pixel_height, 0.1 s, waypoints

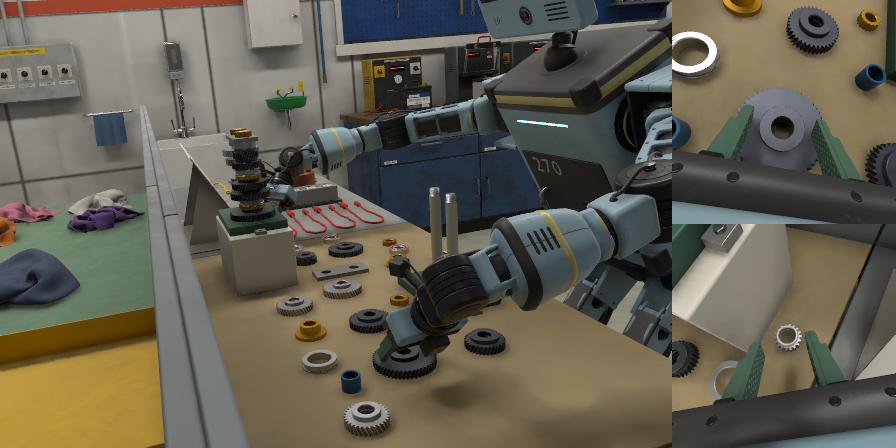R -234 406 1542, -41 71 -57, -81 -1 58, 45. L 72 445 867, -29 71 64, 91 -1 41, 64. Base. Camera 475, -2 26 97, 100 8 0

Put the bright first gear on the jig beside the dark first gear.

R261225069 L403346030500500500471 B500500500
